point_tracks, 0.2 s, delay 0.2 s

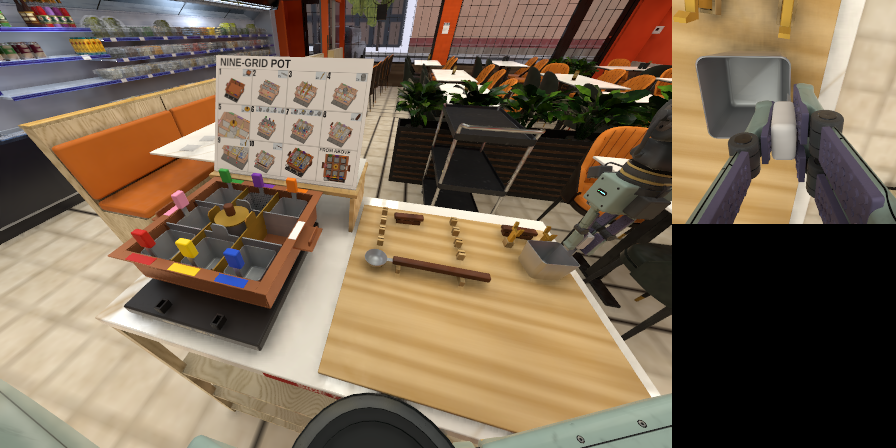R 517 38 475, 0 76 65, 99 8 -9, 13. Base. Camera 1344, 0 -76 -65
0: (627.1, 192.9, 0.396)
1: (570.3, 240.1, 0.476)
2: (587.2, 241.4, 0.473)
base: (0.000, 0.000, 0.000)

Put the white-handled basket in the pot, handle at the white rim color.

0: (632.1, 188.1, 0.390)
1: (576.9, 237.0, 0.469)
2: (587.3, 237.7, 0.467)
